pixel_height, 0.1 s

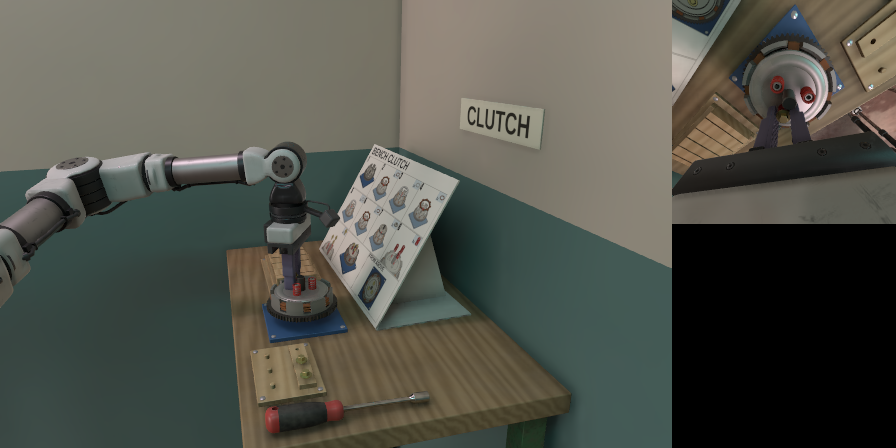R -89 391 861, 0 100 0, -24 0 -97, 17. Base. Camera 464, -1 31 95, 100 2 0

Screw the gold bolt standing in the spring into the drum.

R293288056500549500483 B500500500
